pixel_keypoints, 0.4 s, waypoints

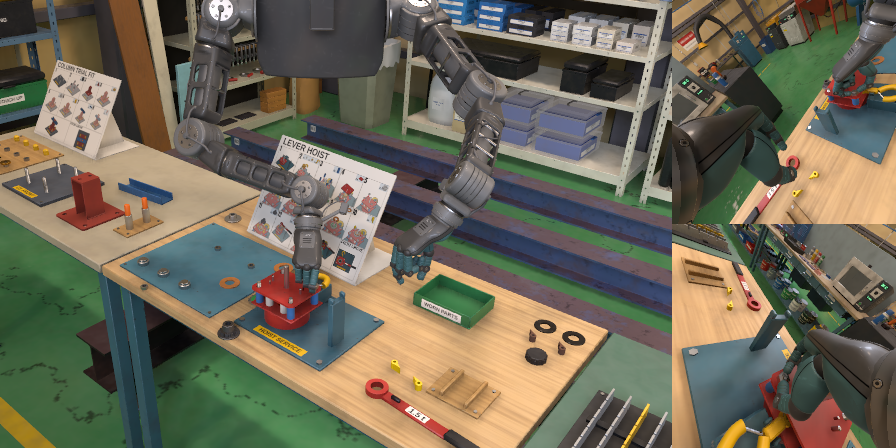R -54 149 1575, -1 88 47, -6 47 -88, 5, tips 18 32 106, 18 60 109, 7 44 66, -10 41 58. L 153 106 1384, -2 88 47, 93 -16 34, 17, tips 15 -25 125, 15 -70 125, 6 -43 74, -10 -40 66. Base. Camera 947, 2 -89 -46

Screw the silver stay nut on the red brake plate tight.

R477526501479591498474596503t501505497i501491496m500500497r500501498 L578499500581574500565579500t500500500i500501500m500500500r500500500 B500500500
